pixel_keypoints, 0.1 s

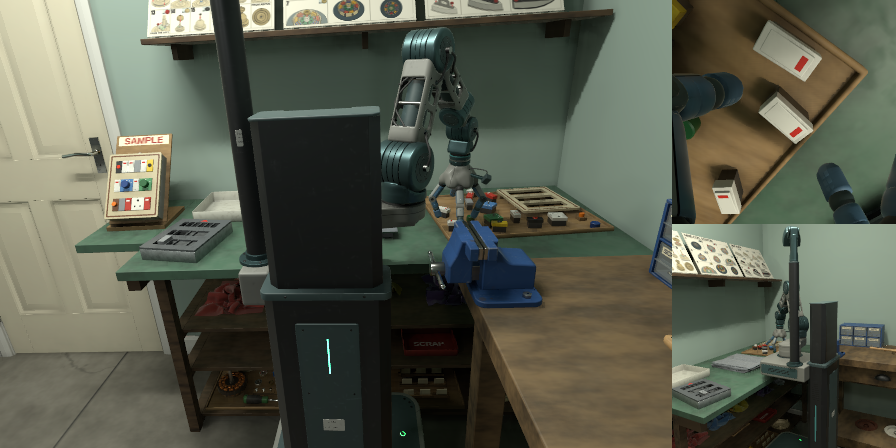R 370 -35 1303, 6 90 43, -98 -1 17, 85, tips 0 -52 157, 124 0 138, 0 52 157, -124 0 139. Base. Camera 539, -6 -93 -37

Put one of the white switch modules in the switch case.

R621429502634484502602484501t500503500i500500500m500497500r500500500 B500500500
